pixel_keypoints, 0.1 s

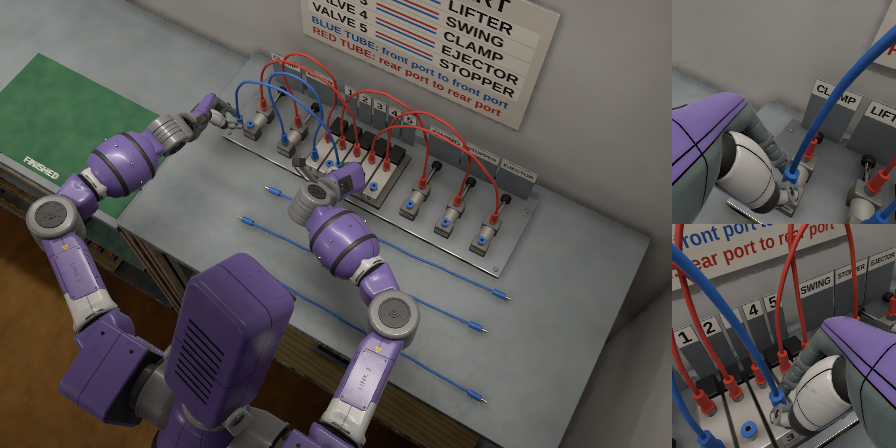R 7 -127 1580, -19 -25 95, 96 -25 12, 1, tips 12 36 124, 16 59 126, 6 45 63, -11 43 56. L -230 -245 1643, 70 20 69, 20 87 -45, 2, tips 12 -34 125, 16 -57 126, 7 -45 63, -10 -43 56. Base. Camera 1482, -3 -44 -90

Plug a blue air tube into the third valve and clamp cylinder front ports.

R515423507503410507509408507t502513496i502487496m500500500r500500500 L365313507407339509407332507t504480493i504520492m500500500r500500500 B500500500
